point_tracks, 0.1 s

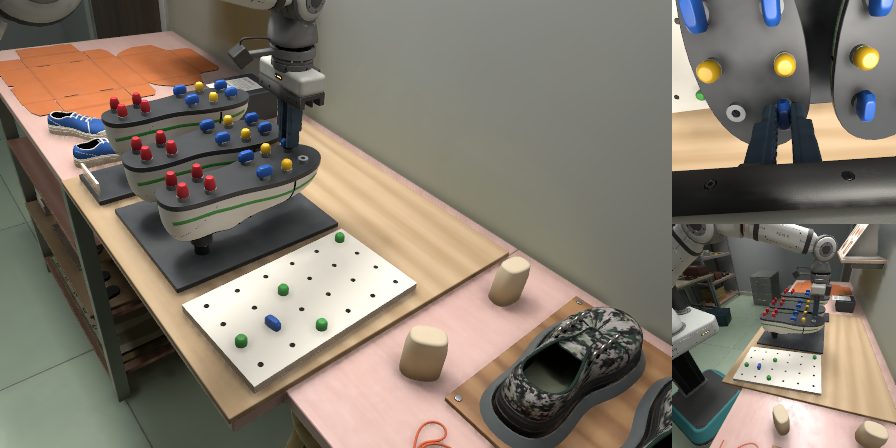R -78 -143 848, -10 81 58, -64 -50 59, 11. Camera 558, 9 -80 -59
0: (291.1, 64.5, 0.778)
1: (293.1, 140.2, 0.839)
2: (282.2, 132.6, 0.857)

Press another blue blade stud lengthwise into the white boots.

0: (290.8, 70.8, 0.784)
1: (290.9, 144.1, 0.848)
2: (283.9, 139.2, 0.860)
